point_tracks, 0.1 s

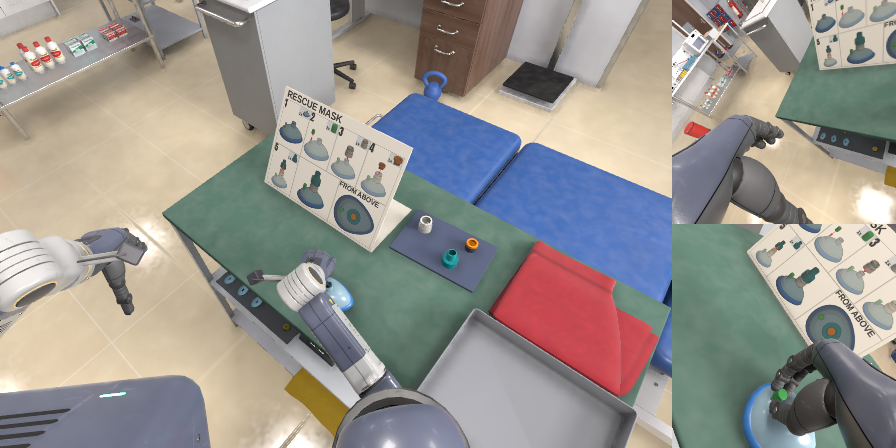R -55 137 948, 4 56 82, 13 -82 56, 8, tips 15 34 124, 24 57 125, 7 58 125, -10 43 56, -22 42 51. L -339 87 659, 5 61 79, 16 77 -61, 96, tips 15 12 123, 21 -106 124, 4 -106 125, -13 -107 122, -28 -104 102. Base. Camera 888, -5 -61 -79
0: (307.3, 255.1, 0.849)
1: (311.1, 285.3, 0.940)
2: (313.0, 274.6, 0.956)
3: (0.015, 0.034, 0.124)
4: (0.024, 0.057, 0.125)
5: (0.007, 0.058, 0.125)
6: (-0.010, 0.043, 0.056)
7: (-0.022, 0.042, 0.051)
10: (94.6, 232.0, 0.565)
11: (126.8, 306.0, 0.624)
12: (137.6, 246.6, 0.695)
13: (0.015, 0.012, 0.123)
14: (0.021, -0.106, 0.124)
15: (0.004, -0.106, 0.125)
16: (-0.013, -0.107, 0.122)
17: (-0.028, -0.104, 0.102)
base: (0.000, 0.000, 0.000)

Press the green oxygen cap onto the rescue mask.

0: (306.7, 252.8, 0.841)
1: (310.0, 286.9, 0.927)
2: (313.1, 269.6, 0.953)
3: (0.015, 0.022, 0.124)
4: (0.024, 0.070, 0.125)
5: (0.007, 0.073, 0.125)
6: (-0.010, 0.041, 0.060)
7: (-0.021, 0.040, 0.053)
10: (94.5, 232.1, 0.565)
11: (126.7, 306.1, 0.624)
12: (137.5, 246.6, 0.695)
